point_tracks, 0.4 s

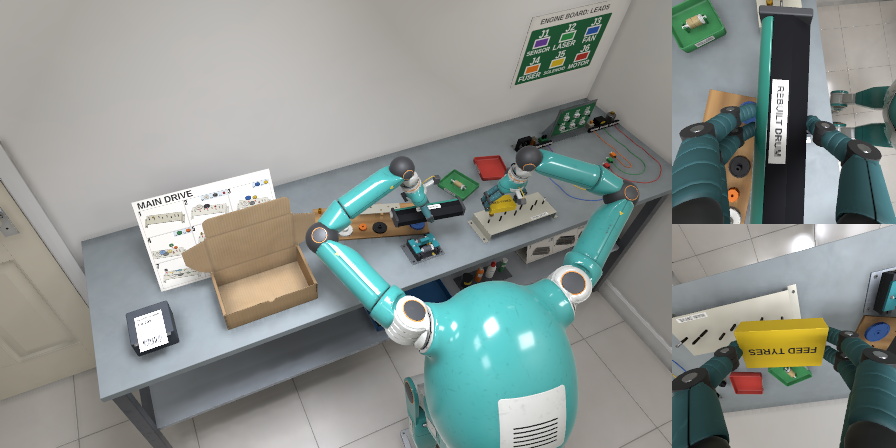R 535 -69 1624, -6 50 86, -97 16 -16, 83, tips 0 -52 146, 12 48 146, -12 48 146. L 290 -39 1586, 44 50 75, 24 74 -63, 49, tips 0 31 145, 12 -36 146, -12 -35 146. Base. Camera 1345, 1 -65 -76
0: (513.1, 180.5, 1.520)
1: (514.0, 199.3, 1.632)
2: (484.8, 204.2, 1.616)
3: (0.000, -0.052, 0.146)
4: (0.012, 0.048, 0.146)
5: (-0.012, 0.048, 0.146)
10: (414.0, 189.9, 1.496)
11: (430.1, 218.6, 1.564)
12: (422.4, 202.9, 1.608)
13: (0.000, 0.031, 0.145)
14: (0.012, -0.036, 0.146)
15: (-0.012, -0.035, 0.146)
base: (0.000, 0.000, 0.000)

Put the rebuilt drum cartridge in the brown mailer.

0: (512.8, 180.6, 1.519)
1: (511.7, 199.7, 1.630)
2: (486.7, 203.9, 1.616)
3: (0.000, -0.032, 0.145)
4: (0.012, 0.032, 0.146)
5: (-0.012, 0.032, 0.146)
10: (413.6, 189.9, 1.495)
11: (428.9, 216.9, 1.567)
12: (422.8, 204.5, 1.602)
13: (0.000, 0.013, 0.140)
14: (0.012, -0.021, 0.144)
15: (-0.012, -0.019, 0.143)
base: (-0.005, 0.019, 0.007)
